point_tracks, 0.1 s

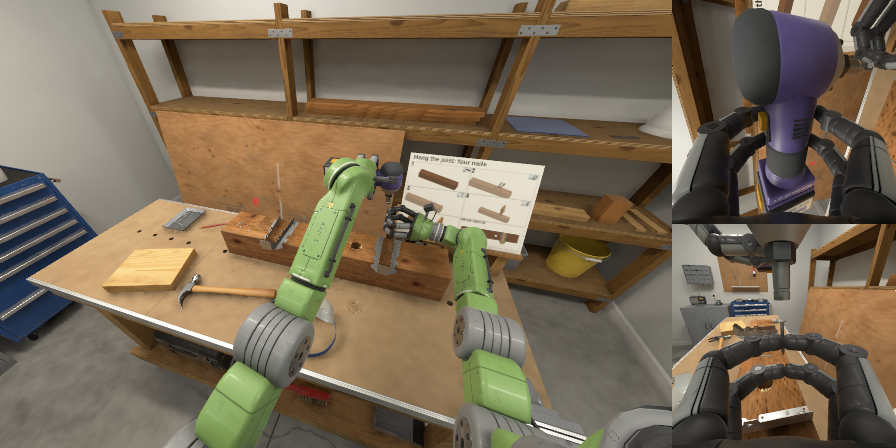R 161 -22 755, -89 -29 36, 46 -57 68, 0, tips 18 -6 130, 18 6 130, -18 6 131, -18 -6 130. L 97 -147 683, 29 -26 92, -7 95 29, 44, tips 19 37 146, 18 -23 145, -18 -24 146, -18 32 146. Base. Camera 708, 0 -78 -62
0: (420.9, 227.1, 0.712)
1: (382.8, 218.0, 0.748)
2: (384.7, 214.6, 0.761)
3: (0.018, -0.006, 0.130)
4: (0.018, 0.006, 0.130)
5: (-0.018, 0.006, 0.131)
6: (-0.018, -0.006, 0.130)
10: (359.8, 176.6, 0.573)
11: (366.3, 184.5, 0.693)
12: (368.8, 162.6, 0.674)
13: (0.019, 0.037, 0.146)
14: (0.018, -0.023, 0.145)
15: (-0.018, -0.024, 0.146)
16: (-0.018, 0.032, 0.146)
base: (0.000, 0.000, 0.000)

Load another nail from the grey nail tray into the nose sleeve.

0: (421.5, 226.5, 0.709)
1: (383.2, 217.3, 0.745)
2: (385.2, 213.9, 0.758)
3: (0.018, -0.006, 0.129)
4: (0.018, 0.005, 0.129)
5: (-0.018, 0.003, 0.129)
6: (-0.018, -0.004, 0.129)
10: (359.9, 175.7, 0.569)
11: (366.8, 181.3, 0.687)
12: (368.7, 164.3, 0.672)
13: (0.019, 0.007, 0.137)
14: (0.017, 0.010, 0.130)
15: (-0.019, 0.011, 0.129)
16: (-0.019, -0.013, 0.125)
